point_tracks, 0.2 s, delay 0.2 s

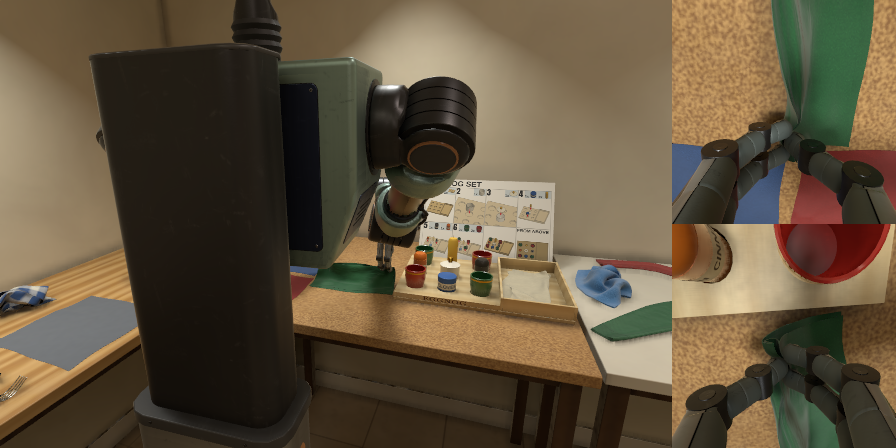R 152 126 1174, 1 96 28, -36 26 -89, 0, tips 0 -6 144, 12 7 146, -12 6 145. L -23 109 1236, 3 96 27, -36 27 -89, 0, tips 0 9 146, 12 -1 147, -12 -2 146. Base. Camera 510, -2 -96 -28
0: (386.4, 226.6, 1.141)
1: (386.3, 263.8, 1.183)
2: (384.7, 266.1, 1.165)
3: (0.000, -0.006, 0.144)
4: (0.012, 0.007, 0.146)
5: (-0.012, 0.006, 0.145)
10: (326.1, 220.8, 1.203)
11: (326.4, 258.4, 1.227)
12: (328.8, 256.3, 1.245)
13: (0.000, 0.009, 0.146)
14: (0.012, -0.001, 0.147)
15: (-0.012, -0.002, 0.146)
base: (0.000, 0.000, 0.000)

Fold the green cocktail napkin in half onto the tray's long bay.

0: (385.9, 219.7, 1.132)
1: (385.9, 257.4, 1.174)
2: (384.2, 259.7, 1.156)
3: (0.000, -0.001, 0.141)
4: (0.012, 0.003, 0.144)
5: (-0.012, 0.002, 0.144)
10: (325.6, 214.6, 1.194)
11: (325.9, 252.7, 1.217)
12: (328.3, 250.6, 1.235)
13: (0.000, 0.000, 0.142)
14: (0.012, 0.006, 0.143)
15: (-0.012, 0.003, 0.143)
